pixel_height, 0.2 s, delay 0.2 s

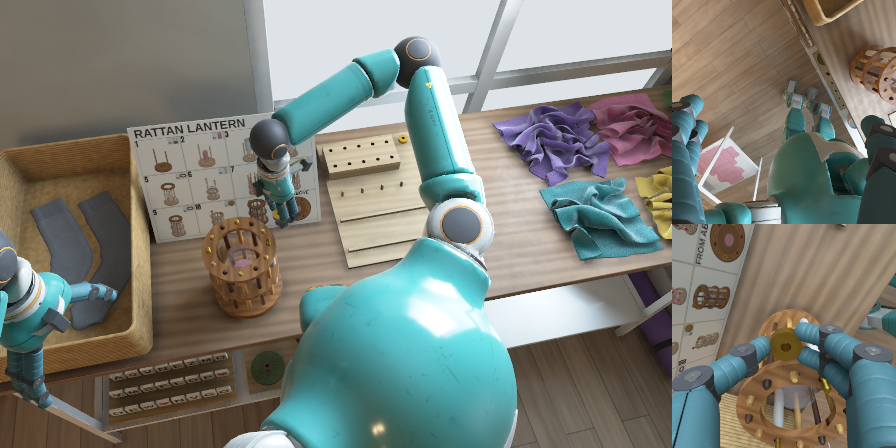R -89 936 598, 0 100 0, 60 0 -80, 19, tips 0 -19 145, 12 17 146, -12 18 146. L -317 666 219, 0 100 0, 39 -1 92, 126, tips 0 75 145, 12 -74 147, -12 -74 147. Base. Camera 1162, 3 85 52, 100 -4 0

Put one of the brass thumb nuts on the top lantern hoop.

R236223255500482501486t500509497i500493497m500493498 L072342496500500500500 B500500500
